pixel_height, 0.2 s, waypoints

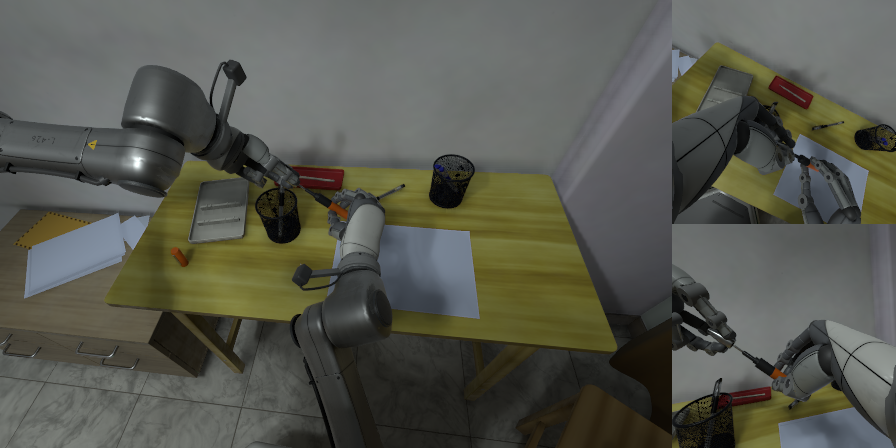R -22 471 418, -38 51 78, 54 -56 63, 9, tips 16 33 135, 25 59 135, 5 59 134, -12 69 132. L -103 405 430, 73 68 -8, 43 -55 -72, 3, tips 17 -40 134, 26 -57 135, 7 -62 135, -11 -47 60. Base. Camera 627, -4 78 62, 100 6 0

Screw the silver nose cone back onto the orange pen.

R337206157500500500491t508541481i495476487m501488493r500500500 L296182213500500500497t499484494i498507497m499510495r500500500 B500500500
